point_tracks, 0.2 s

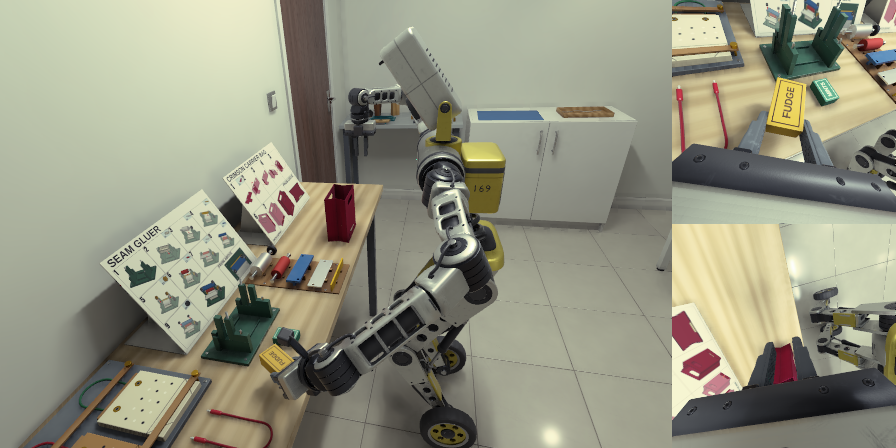R 99 -278 1447, 8 88 48, 96 6 -27, 24. L -104 306 782, -51 31 81, 71 -38 59, 44. Base. Camera 707, -7 -88 -48
0: (359.0, 120.7, 1.390)
1: (354.9, 151.7, 1.453)
2: (366.0, 151.8, 1.441)
10: (311.5, 369.1, 0.685)
11: (297.2, 359.5, 0.801)
12: (273.2, 378.1, 0.763)
base: (0.000, 0.000, 0.000)

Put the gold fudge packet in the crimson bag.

0: (359.0, 120.8, 1.390)
1: (354.9, 151.7, 1.453)
2: (366.0, 151.8, 1.441)
10: (311.1, 362.8, 0.686)
11: (296.7, 354.6, 0.801)
12: (273.6, 372.4, 0.765)
